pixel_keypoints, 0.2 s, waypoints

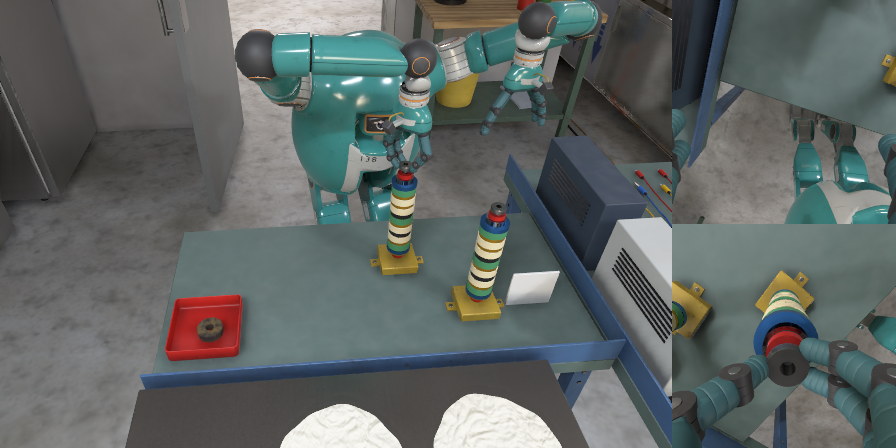R 154 -131 1119, 0 77 64, -73 -44 53, 19, tips 0 -18 145, 12 18 146, -12 19 146. L 413 -235 1203, 1 77 63, -93 23 -27, 126, tips 0 75 145, 12 -74 146, -12 -74 146. Base. Camera 913, -1 -77 -64

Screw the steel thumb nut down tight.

R574334499571414501566405498t500524488i500481492m500479491 L686276500t500500500i500500500m500500500
